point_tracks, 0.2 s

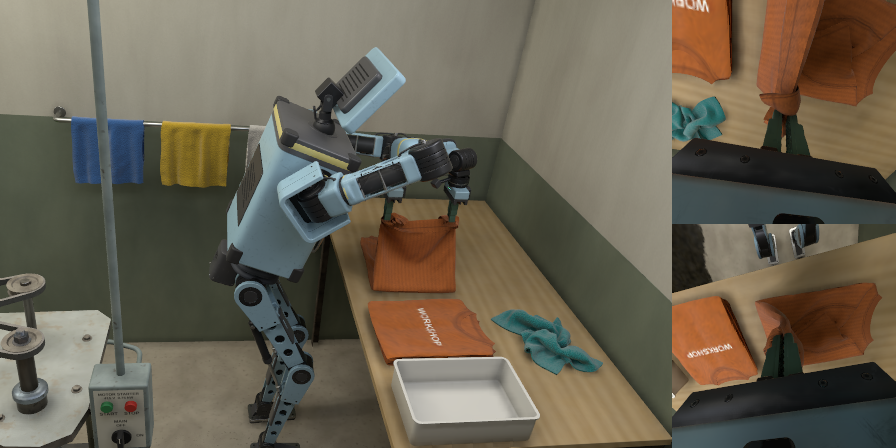R 168 -27 2050, -11 88 46, -16 -47 87, 3. L 385 -22 2085, -9 88 47, -15 -47 87, 8. Base. Camera 1981, 11 -87 -47
0: (391.5, 181.5, 1.995)
1: (386.8, 216.3, 2.040)
2: (385.2, 213.1, 2.060)
10: (456.5, 183.8, 2.029)
11: (448.8, 214.6, 2.097)
12: (451.3, 218.4, 2.073)
base: (0.000, 0.000, 0.000)

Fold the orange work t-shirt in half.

0: (390.2, 181.9, 2.011)
1: (384.9, 215.5, 2.064)
2: (383.3, 211.9, 2.083)
10: (454.3, 184.1, 2.046)
11: (446.3, 213.4, 2.119)
12: (448.5, 217.4, 2.098)
